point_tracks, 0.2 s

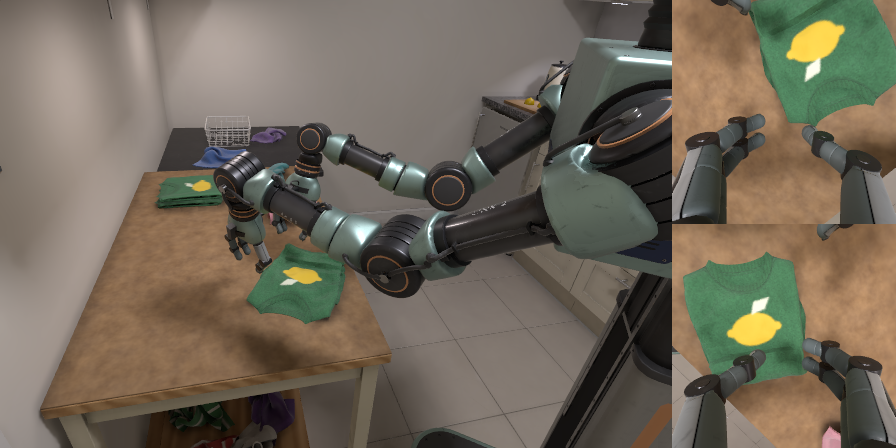R -108 17 978, -25 91 33, -91 -34 25, 40, tips 0 -29 145, 12 28 146, -12 28 147. L -187 78 865, -8 69 72, 73 53 -43, 40, tips 0 29 146, 12 -28 146, -12 -28 146. Base. Camera 632, 5 -86 -50
0: (302.5, 184.2, 0.938)
1: (302.4, 233.9, 0.970)
2: (281.2, 225.6, 0.985)
3: (0.000, -0.029, 0.145)
4: (0.012, 0.028, 0.146)
5: (-0.012, 0.028, 0.147)
10: (245.2, 220.5, 0.779)
11: (258.8, 266.4, 0.852)
12: (241.5, 250.8, 0.878)
13: (0.000, 0.029, 0.146)
14: (0.012, -0.028, 0.146)
15: (-0.012, -0.028, 0.146)
base: (0.000, 0.000, 0.000)

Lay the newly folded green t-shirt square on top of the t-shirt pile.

0: (302.7, 184.2, 0.939)
1: (302.5, 233.8, 0.971)
2: (281.4, 225.6, 0.986)
10: (245.5, 220.3, 0.780)
11: (259.2, 266.3, 0.853)
12: (241.7, 250.6, 0.879)
15: (-0.012, -0.029, 0.146)
base: (0.006, -0.053, 0.089)
